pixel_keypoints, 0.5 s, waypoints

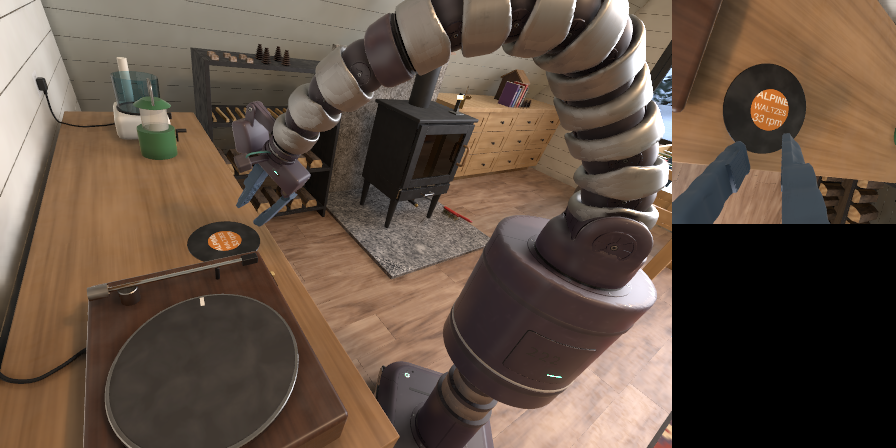R -210 -49 731, -57 50 65, -67 -74 -2, 43. Camera 519, 16 -82 -55

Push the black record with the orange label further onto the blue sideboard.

R467387440462474447418407439
